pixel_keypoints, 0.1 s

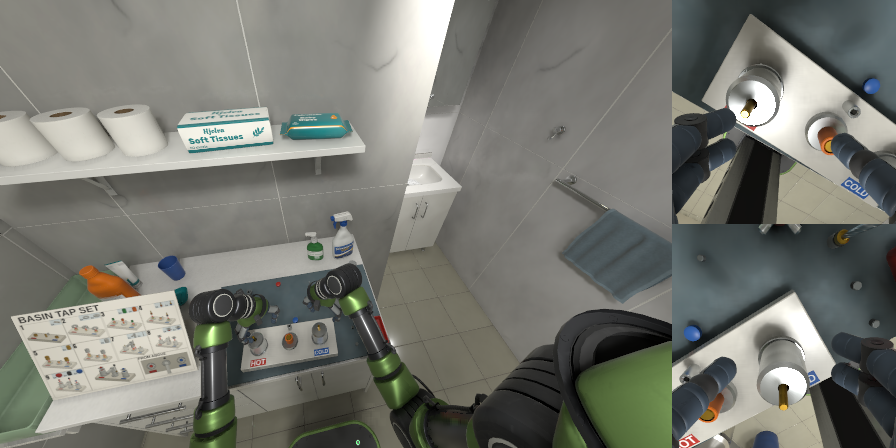R -40 298 757, 3 73 68, 96 18 -23, 66, tips 0 -42 145, 12 41 147, -12 41 147. L -234 326 702, -2 74 68, 78 -41 47, 65, tips 0 42 145, 12 -41 147, -12 -41 147. Base. Camera 1792, 0 -73 -69

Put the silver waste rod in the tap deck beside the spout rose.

R493573548482600541509606546t500499500i500501500m500501500 L438608507457624509430652501t500501500i500499500m500499500 B500500500
